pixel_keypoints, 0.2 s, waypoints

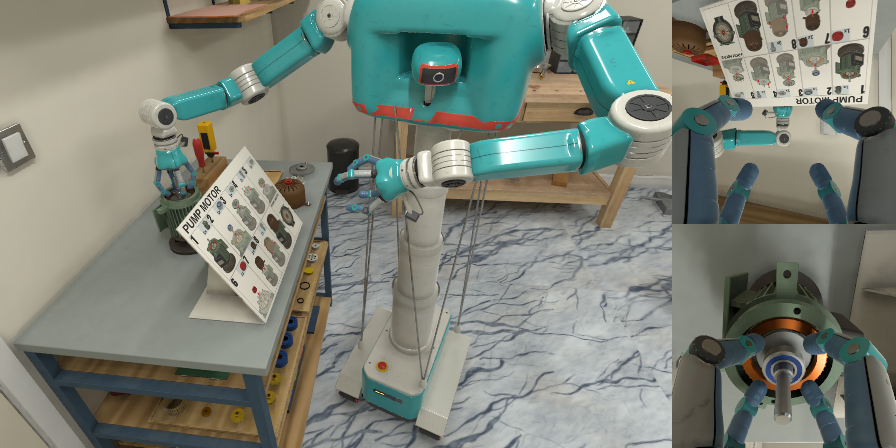R -442 -98 1104, 2 83 56, 59 44 -68, 47, tips 0 -30 123, 30 0 123, 0 30 123, -30 0 123. L 33 -75 813, -79 14 59, -4 96 -28, 70, tips 0 42 123, 42 0 123, 0 -41 123, -42 0 123. Base. Camera 1528, -3 -83 -56

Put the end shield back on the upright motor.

R331385497338438500347452495t500494500i506500500m500506500r494500500 L566426500514477499516413501t500501500i500500500m500499500r500500500 B500500500
